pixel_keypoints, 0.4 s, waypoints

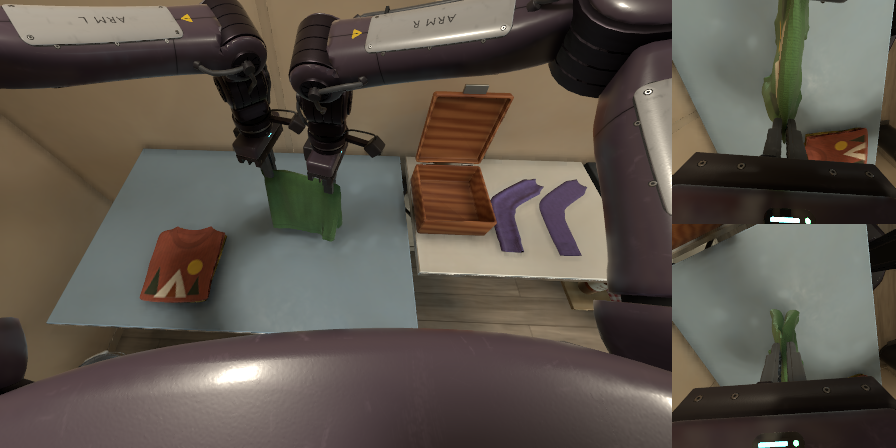R -13 -84 586, 0 51 86, -31 82 -48, 7. L -150 -122 607, 0 50 87, -31 82 -48, 6. Base. Camera 1516, 0 -50 -86

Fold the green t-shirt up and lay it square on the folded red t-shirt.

R491357485495419486492429490 L418338479430412485433402480 B500500500
